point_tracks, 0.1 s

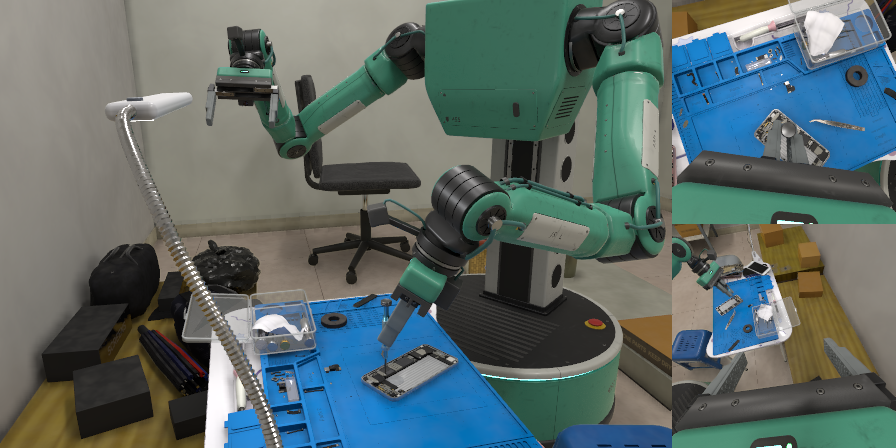R -187 -206 1014, 1 86 -52, -100 -3 -6, 110. L 72 146 692, -42 82 38, 34 -25 91, 9. Camera 410, -3 -96 -28
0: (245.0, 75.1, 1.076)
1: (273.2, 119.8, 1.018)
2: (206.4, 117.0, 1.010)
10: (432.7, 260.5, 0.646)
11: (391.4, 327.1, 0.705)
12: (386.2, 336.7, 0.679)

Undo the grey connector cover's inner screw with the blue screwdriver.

0: (244.9, 75.1, 1.076)
1: (273.1, 119.9, 1.018)
2: (206.3, 117.0, 1.010)
10: (432.4, 262.3, 0.652)
11: (390.3, 331.1, 0.704)
12: (388.0, 338.2, 0.685)
